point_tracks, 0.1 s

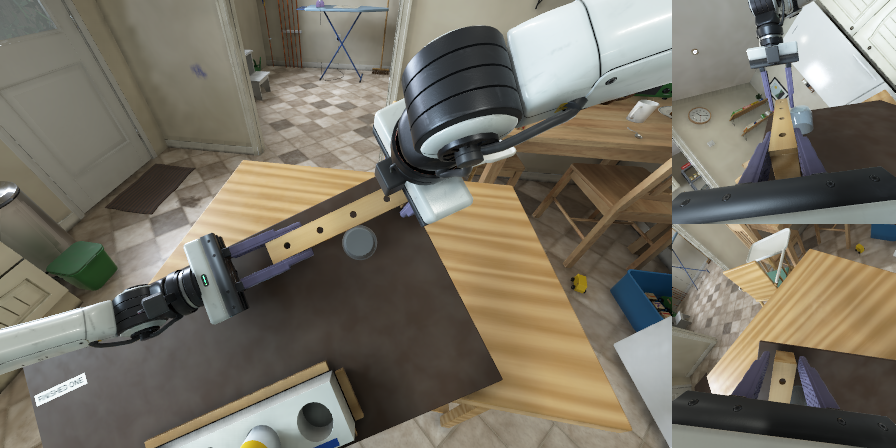R 103 -50 424, 10 12 99, 42 90 -15, 52. L -59 29 435, 91 -39 16, 42 90 -14, 36. Base. Head 0 46. Camera 1364, 0 -70 -72
0: (413.3, 168.5, 0.306)
1: (388.7, 173.1, 0.430)
2: (408.9, 212.3, 0.419)
10: (229.6, 270.7, 0.415)
11: (306.4, 255.6, 0.431)
12: (293.1, 225.1, 0.439)
base: (0.000, 0.000, 0.000)
head: (0.002, 0.798)

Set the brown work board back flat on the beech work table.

0: (411.4, 171.6, 0.317)
1: (388.0, 175.2, 0.441)
2: (407.6, 213.3, 0.430)
10: (229.8, 264.6, 0.415)
11: (302.6, 240.6, 0.433)
12: (297.9, 229.6, 0.436)
